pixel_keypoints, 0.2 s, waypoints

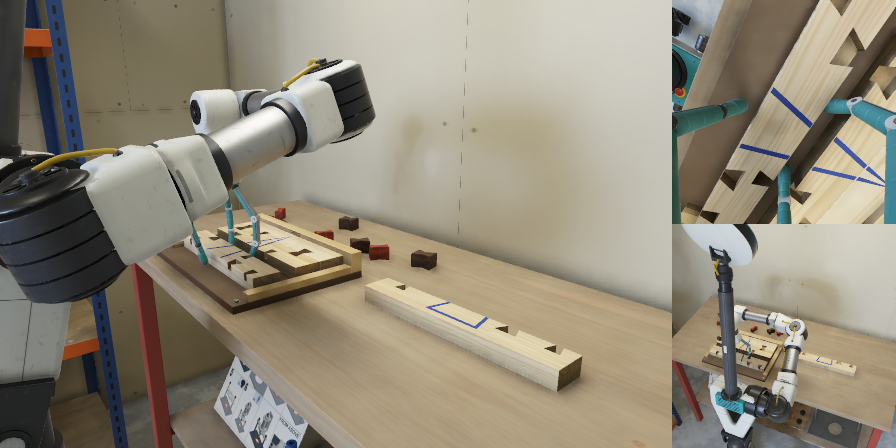R -223 61 1054, 5 96 27, 81 -20 55, 93, tips 0 -52 199, 45 27 199, -46 27 199. Base. Camera 1215, -2 -97 -26

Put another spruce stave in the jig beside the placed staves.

R387459500369552501416534498t500507500i500499500m500500500 B500500500
